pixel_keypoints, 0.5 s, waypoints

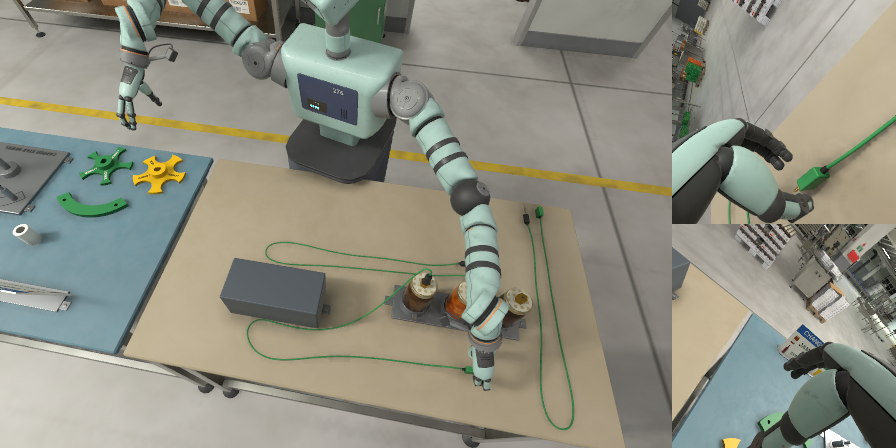R -485 -279 887, -1 54 84, -43 75 -50, 81, tips 13 -10 103, 18 89 104, 3 90 105. L 324 331 812, 20 39 90, -7 -91 41, 38, tips 13 -14 104, 18 -64 105, 4 -65 105. Base. Camera 916, 1 -54 -84

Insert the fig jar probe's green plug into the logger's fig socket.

R286271500323318500296353500 L641705538630692530635725534t500500500i500500500m500500500 B500500500
